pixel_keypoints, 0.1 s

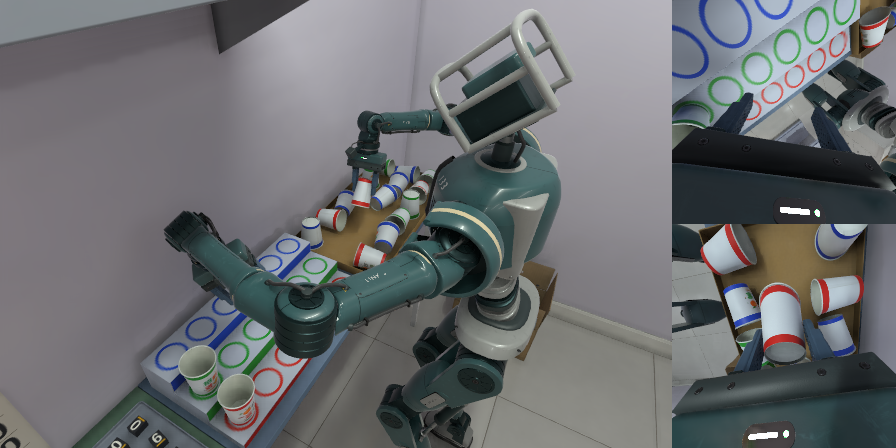R 89 -109 1285, -6 91 42, -89 -24 38, 52. L -190 139 882, 38 60 70, 87 -49 -5, 82. Base. Camera 1703, -1 -80 -60

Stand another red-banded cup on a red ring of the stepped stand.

R528388496532450468516446474 L395533536449542533415582548
